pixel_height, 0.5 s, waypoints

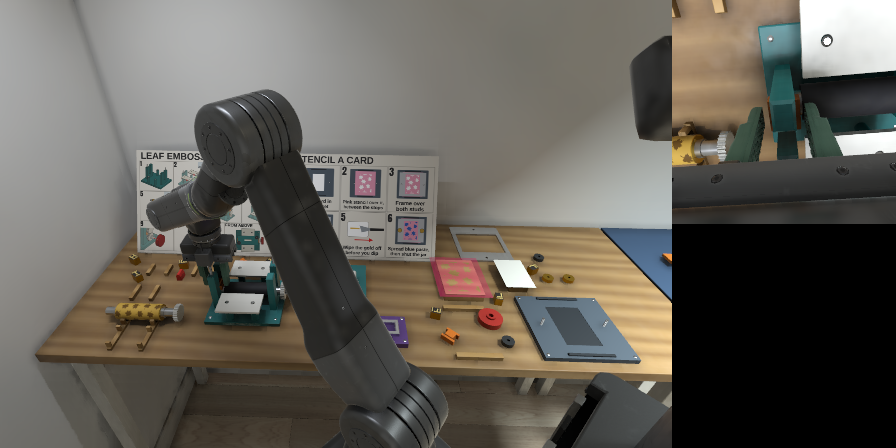R -287 615 675, 1 100 0, 100 -1 -3, 37. Base. Camera 693, 0 56 83, 100 0 0

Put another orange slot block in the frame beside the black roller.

R212243170500512500500 B500500500
